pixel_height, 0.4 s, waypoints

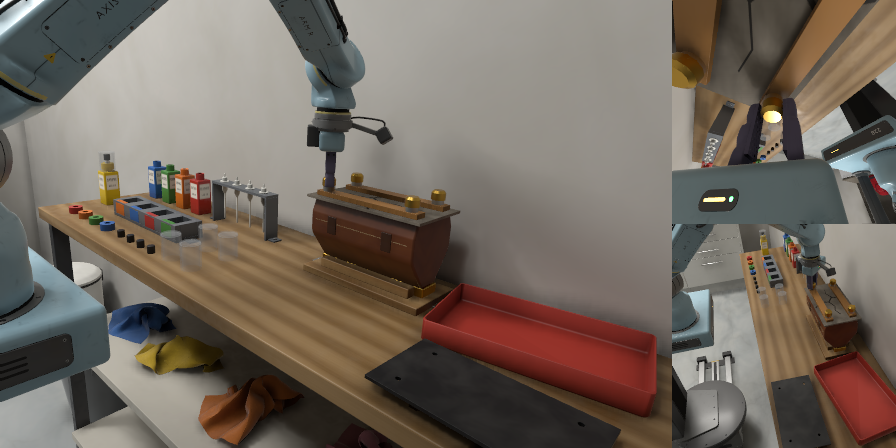R -3 164 834, 0 100 0, 3 0 -100, 23. Base. Camera 350, 1 28 96, 100 -5 0

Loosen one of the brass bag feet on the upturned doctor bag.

R331178187501453500477 B500500500
